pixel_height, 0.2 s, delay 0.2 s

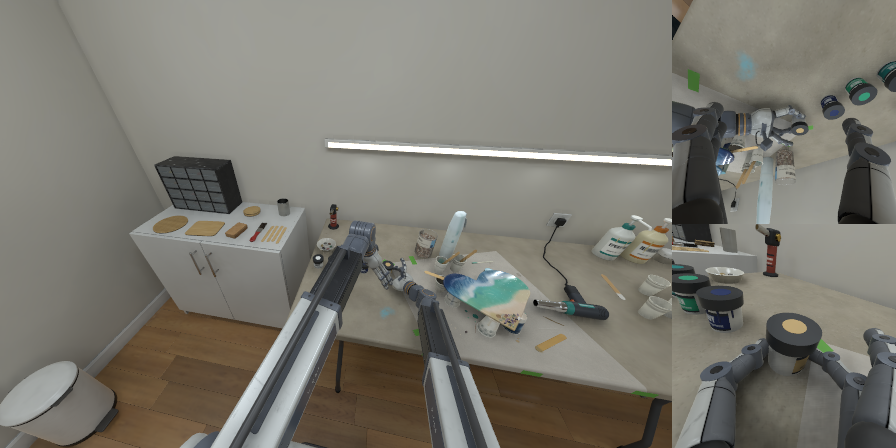R 241 784 743, -40 26 88, 87 -19 45, 67, tips 0 -23 148, 12 89 138, -12 32 146. L 138 627 587, 25 94 25, -63 -4 78, 126, tips 0 76 145, 12 -74 147, -12 -74 146. Camera 807, 0 57 82, 100 0 0

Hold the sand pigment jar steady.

R386269023500500500504t500496500i500499500m500504500 L372270180t500500500i500501500m500500500
